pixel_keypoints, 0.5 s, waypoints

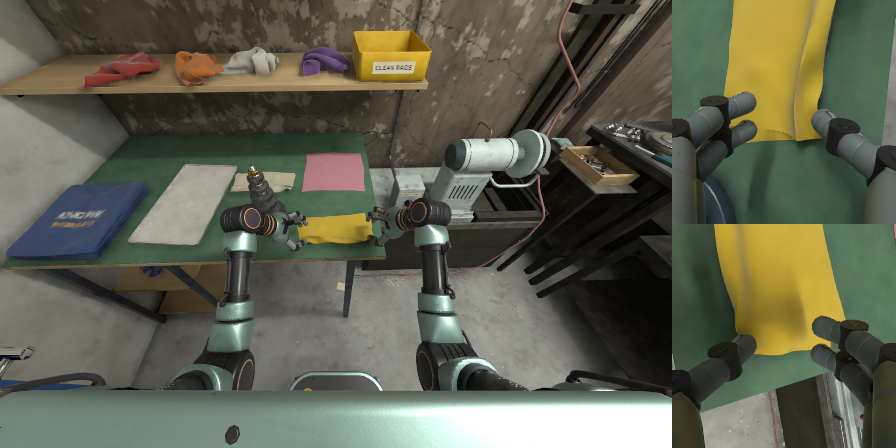R 116 14 730, -43 16 89, 10 -97 22, 40, tips 0 -29 145, 12 28 146, -12 28 147. L -109 27 723, 47 15 87, 11 97 -23, 40, tips 0 29 146, 12 -28 147, -12 -28 147. Base. Head 0 52. Camera 1416, 0 -62 -78

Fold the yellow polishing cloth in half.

R553470542534501537534473545t500500500i500499500m500500500 L440503500466523502465500499t500500500i500500500m500500500 B500500500
